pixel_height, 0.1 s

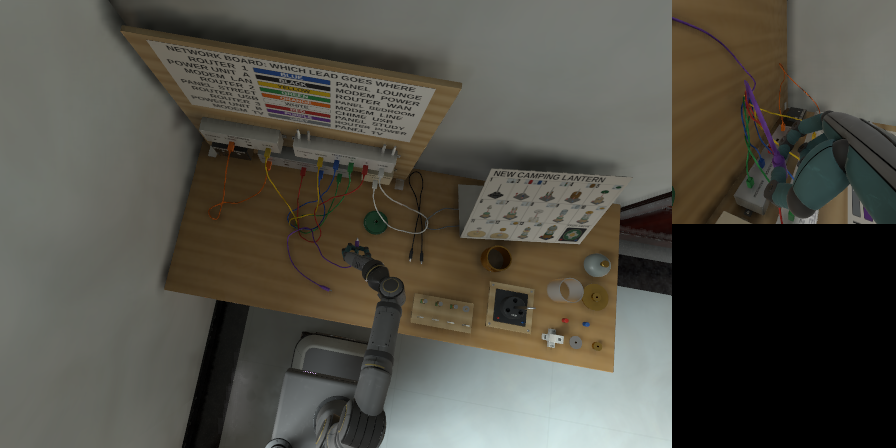R 75 1153 161, 14 71 69, -98 0 20, 1, tips 14 28 90, 19 47 92, 5 38 53. Base. Camera 1356, 1 98 19, 100 -1 0

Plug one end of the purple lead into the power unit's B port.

R356245202499498500499t501508496i499491494m500500500
